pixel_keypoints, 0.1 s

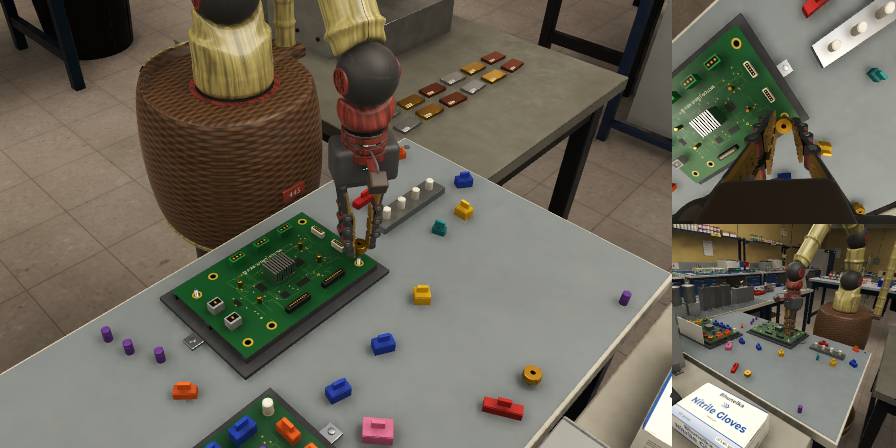R 36 21 987, -1 76 65, 97 -14 19, 23. Base. Camera 1610, 1 -76 -65

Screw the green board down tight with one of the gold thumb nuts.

R525430504516524506529521502 B500500500
